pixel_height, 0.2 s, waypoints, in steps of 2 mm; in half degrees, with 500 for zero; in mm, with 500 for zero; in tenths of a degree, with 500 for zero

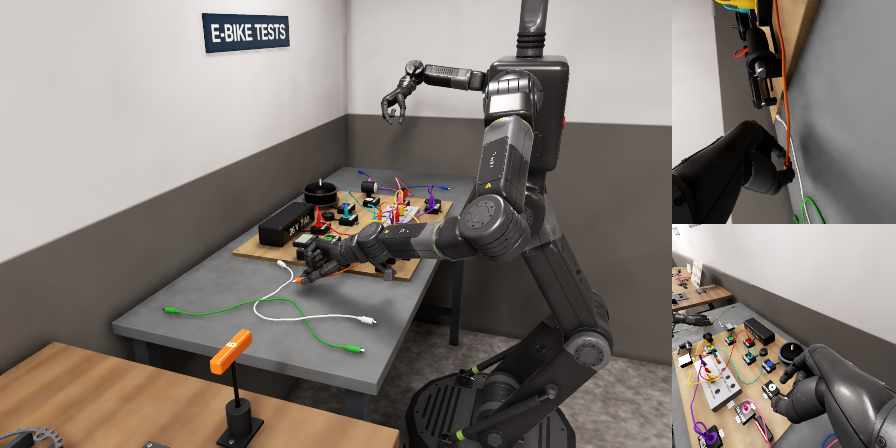R 204 306 1841, 9 82 -57, -99 0 -15, 11, tips 15 29 125, 15 65 126, 6 44 74, -10 41 66, -21 39 60. L -88 567 1135, -80 58 -16, 21 2 -98, 1, tips 14 -36 124, 16 -58 126, 7 -45 62, -10 -43 56, -22 -42 51. Base. Camera 1421, -1 35 94, 100 2 0

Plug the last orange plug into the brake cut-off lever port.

R394120557500500500501t500500500i500501500m500500499r500500500l501499499 L311254454501502494499t502489497i502511496m500500501r500500500l501501500 B500500500
